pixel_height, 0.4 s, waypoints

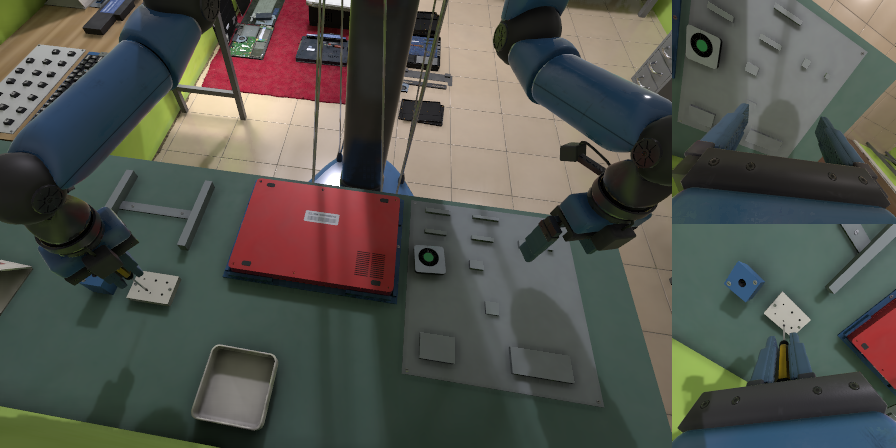R -326 527 223, 0 100 0, 71 0 70, 18. L 366 498 260, 0 100 0, 99 0 14, 94. Base. Camera 633, 1 86 52, 100 -2 0

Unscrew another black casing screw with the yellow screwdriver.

R125273100500500500482 L558246135 B500500500
